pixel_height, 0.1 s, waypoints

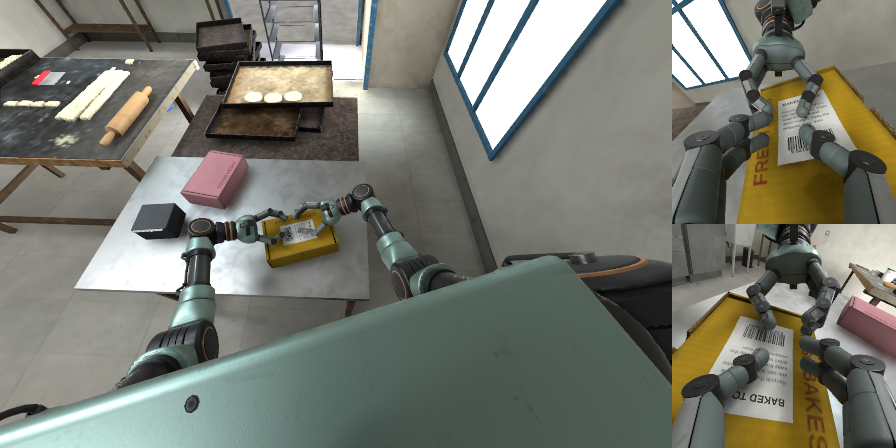R -124 657 391, -92 34 -20, -32 -36 88, 29, tips 0 -23 145, 12 23 146, -12 23 147. L -175 646 376, 88 35 33, 20 37 -91, 29, tips 0 23 145, 12 -22 147, -12 -22 147. Base. Camera 747, 0 86 51, 100 0 0

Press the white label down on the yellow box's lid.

R300223081501500499508t500491502i500501500m500500500 L284226085500500500501t500500500i500500500m500500500 B500500500
